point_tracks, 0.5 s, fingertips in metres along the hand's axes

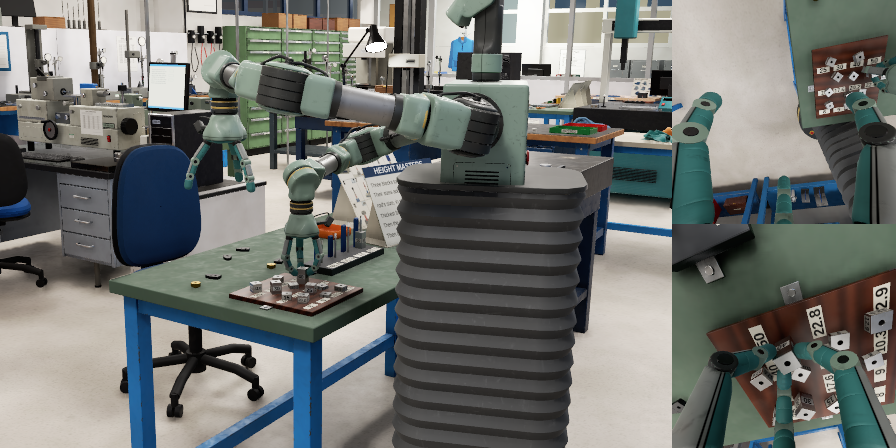R -89 117 2002, 0 98 22, 15 21 -96, 25, tips 0 -19 146, 18 10 146, -18 11 146. L -242 -93 1711, -1 98 21, 22 -21 95, 142, tips 0 82 147, 71 -41 147, -71 -41 147. Base. Camera 582, 1 -98 -22
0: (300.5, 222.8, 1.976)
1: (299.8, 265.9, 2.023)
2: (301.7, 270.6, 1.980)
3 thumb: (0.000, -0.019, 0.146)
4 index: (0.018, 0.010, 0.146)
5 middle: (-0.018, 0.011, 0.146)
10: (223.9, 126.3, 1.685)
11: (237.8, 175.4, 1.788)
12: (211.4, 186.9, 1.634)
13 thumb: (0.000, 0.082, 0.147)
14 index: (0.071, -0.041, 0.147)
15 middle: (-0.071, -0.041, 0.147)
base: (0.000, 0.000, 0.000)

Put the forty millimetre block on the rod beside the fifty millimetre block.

0: (300.3, 208.1, 1.967)
1: (299.9, 252.4, 2.008)
2: (301.1, 255.3, 1.979)
3 thumb: (0.000, -0.012, 0.143)
4 index: (0.009, 0.005, 0.142)
5 middle: (-0.009, 0.005, 0.142)
10: (224.0, 126.3, 1.685)
11: (237.8, 175.5, 1.788)
12: (211.4, 186.9, 1.634)
